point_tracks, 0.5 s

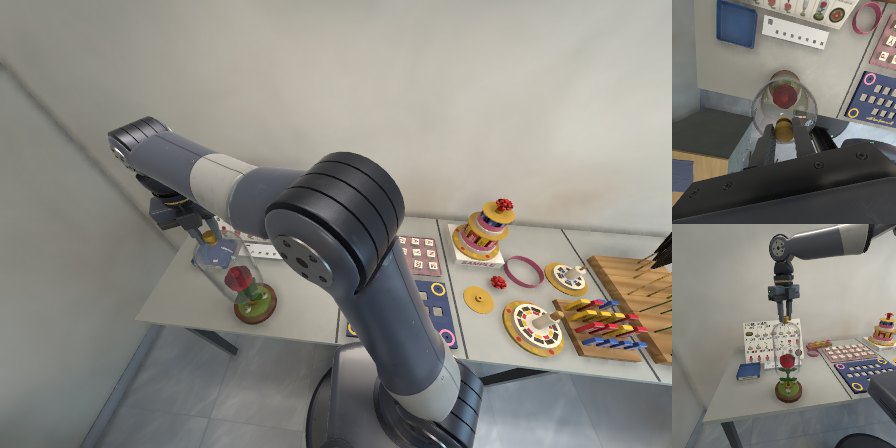R -284 27 522, -1 64 77, 92 -31 26, 25. Base. Head 6 50. Camera 824, 0 -64 -77
0: (181.3, 196.0, 0.430)
1: (197.3, 238.2, 0.516)
2: (218.7, 231.8, 0.528)
base: (0.000, 0.000, 0.000)
head: (0.099, 0.878)

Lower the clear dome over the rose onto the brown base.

0: (198.1, 220.6, 0.483)
1: (210.9, 254.9, 0.570)
2: (228.5, 249.2, 0.581)
